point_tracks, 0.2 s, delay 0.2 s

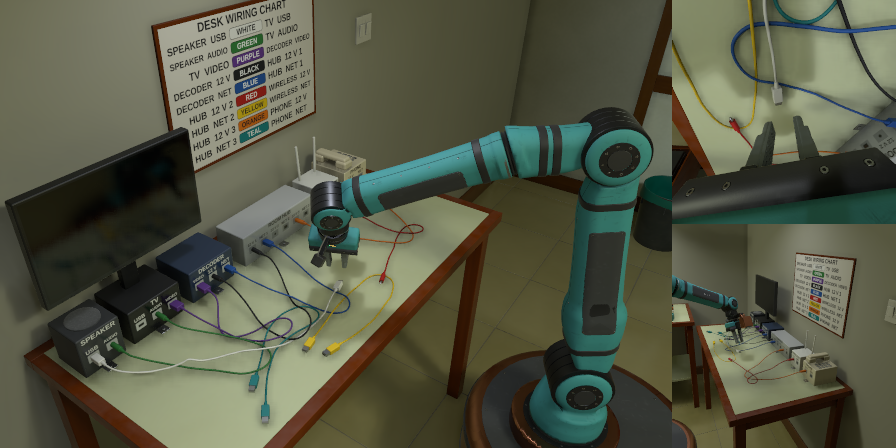R 2 90 1412, 6 57 82, -98 -10 14, 27. Base. Camera 915, 0 -84 -54
0: (332.7, 232.5, 1.314)
1: (345.5, 261.5, 1.408)
2: (326.3, 259.4, 1.415)
base: (0.000, 0.000, 0.000)

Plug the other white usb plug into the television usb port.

0: (333.2, 233.2, 1.319)
1: (346.9, 262.5, 1.413)
2: (328.0, 260.1, 1.421)
base: (0.000, 0.000, -0.001)
